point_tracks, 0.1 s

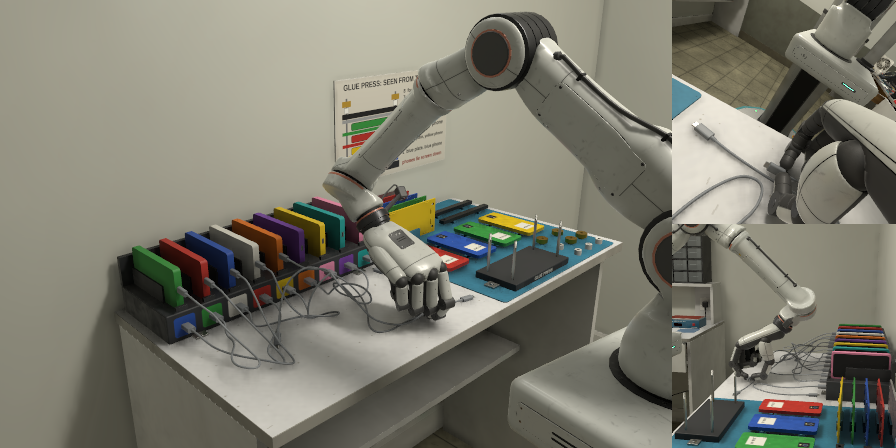R 165 177 1186, 15 93 33, 62 17 -76, 0, tips 25 52 154, 27 79 156, 9 64 91, -14 59 82, -31 59 74. Base. Camera 572, -2 -94 -34
0: (416.0, 259.0, 1.146)
1: (419.1, 315.8, 1.193)
2: (426.9, 318.9, 1.178)
3: (0.025, 0.052, 0.154)
4: (0.027, 0.079, 0.156)
5: (0.009, 0.064, 0.091)
6: (-0.014, 0.059, 0.082)
7: (-0.031, 0.059, 0.074)
base: (0.000, 0.000, 0.000)

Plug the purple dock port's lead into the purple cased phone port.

0: (420.4, 260.1, 1.148)
1: (424.1, 317.1, 1.194)
2: (430.8, 320.6, 1.177)
3: (0.025, 0.056, 0.153)
4: (0.027, 0.077, 0.155)
5: (0.009, 0.064, 0.090)
6: (-0.014, 0.061, 0.080)
7: (-0.031, 0.060, 0.072)
